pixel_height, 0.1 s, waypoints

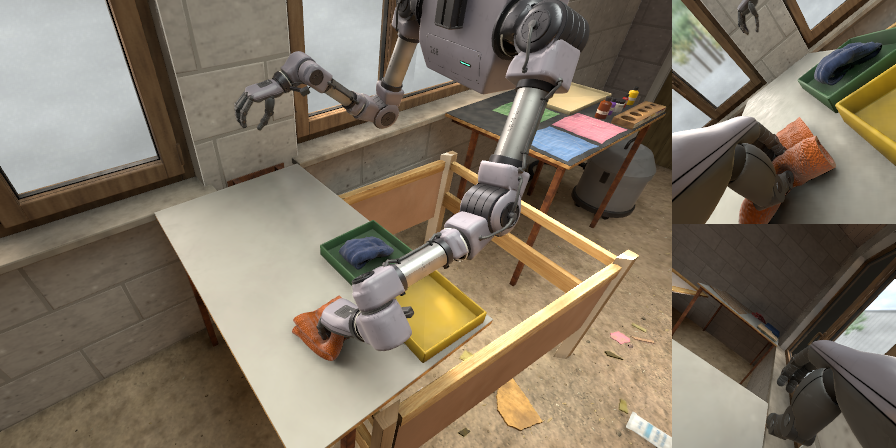R -250 477 1060, -38 91 -18, -77 -42 -48, 36, tips 15 21 124, 23 72 125, 5 72 125, -13 73 121, -33 73 110. L 13 737 519, -10 99 11, 63 15 -77, 6, tips 17 -43 120, 22 -64 126, 5 -63 125, -12 -59 122, -30 -59 109. Base. Camera 759, 0 63 78, 100 0 0

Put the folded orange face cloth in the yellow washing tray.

R251123282500499500501t500500500i500500501m500500500r500500500l500499501 L342324043500500499494t503473485i498524490m500511496r500501500l500501500 B500500500
